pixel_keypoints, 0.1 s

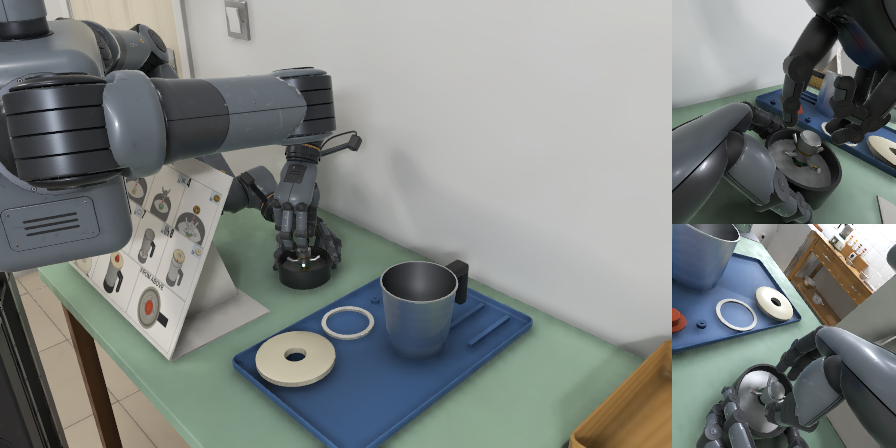R -58 25 1135, 4 89 45, -32 44 -84, 39, tips 17 19 123, 26 74 125, 6 75 124, -13 40 67. L -58 70 1180, 4 87 -49, -99 10 9, 90, tips 16 6 123, 29 -102 125, 6 -97 125, -14 -43 57. Base. Camera 618, -4 -89 -45

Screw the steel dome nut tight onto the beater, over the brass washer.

R463432502473511504461535500t500500500i500500500m500500500r500500500 L468473500445558500493551501t501478502i499513503m500505500r500500499 B500500500
